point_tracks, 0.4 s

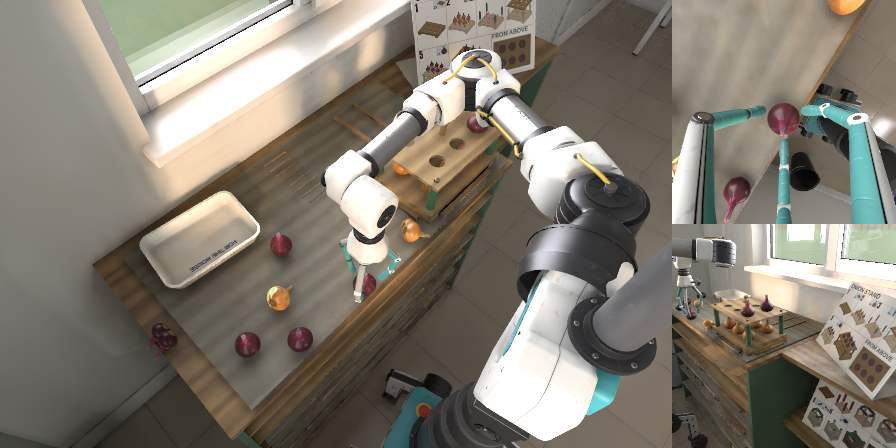R 66 129 1021, 2 56 83, 69 60 -42, 62, tips 0 -38 199, 32 18 199, -32 19 199. Base. Camera 969, -1 -56 -83
0: (366.1, 253.2, 0.922)
1: (351.4, 268.1, 1.039)
2: (377.1, 291.5, 1.004)
3: (0.000, -0.038, 0.199)
4: (0.032, 0.018, 0.199)
5: (-0.032, 0.019, 0.199)
base: (0.000, 0.000, 0.000)

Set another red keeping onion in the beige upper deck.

0: (366.0, 255.5, 0.930)
1: (350.7, 269.5, 1.048)
2: (377.3, 293.8, 1.012)
3: (0.000, -0.038, 0.200)
4: (0.033, 0.019, 0.199)
5: (-0.033, 0.019, 0.199)
